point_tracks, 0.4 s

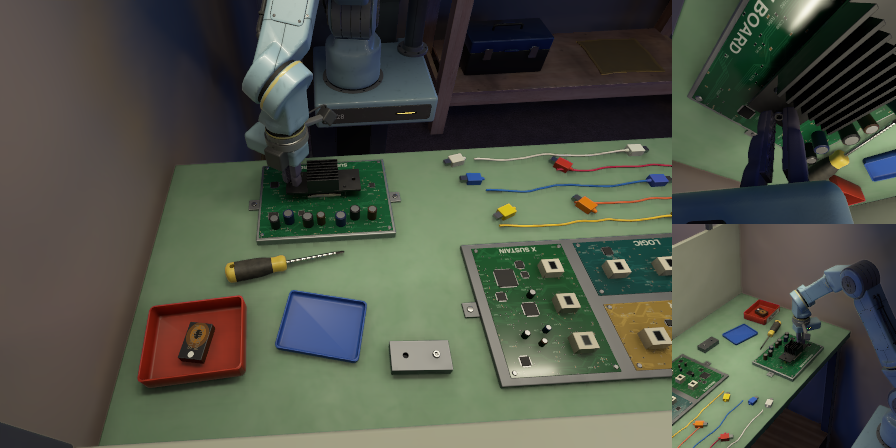R -76 -83 719, 3 61 79, 86 39 -34, 8. Camera 570, -3 -61 -79
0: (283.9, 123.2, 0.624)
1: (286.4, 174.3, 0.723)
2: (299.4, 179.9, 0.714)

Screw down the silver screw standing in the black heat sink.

0: (281.8, 124.9, 0.623)
1: (290.9, 174.3, 0.724)
2: (290.9, 182.4, 0.712)
